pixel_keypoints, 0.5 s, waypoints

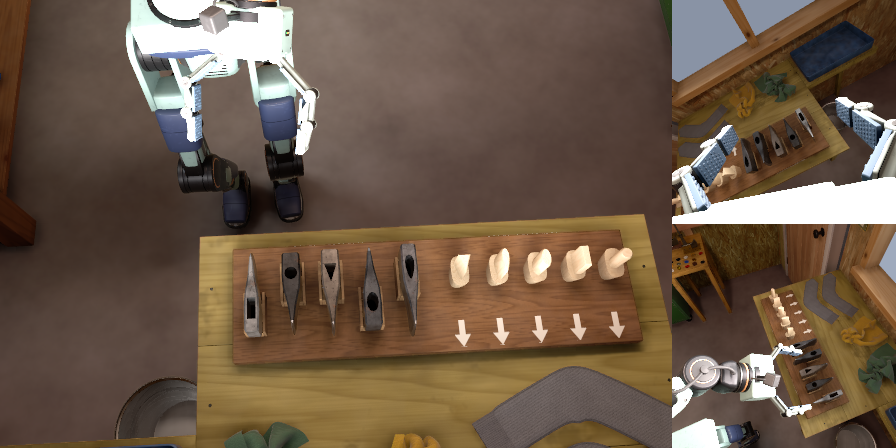R -120 -106 903, -8 93 35, -98 -14 15, 138. Base. Camera 1262, 0 -35 -94

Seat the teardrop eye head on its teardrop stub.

R414247500 B512576490
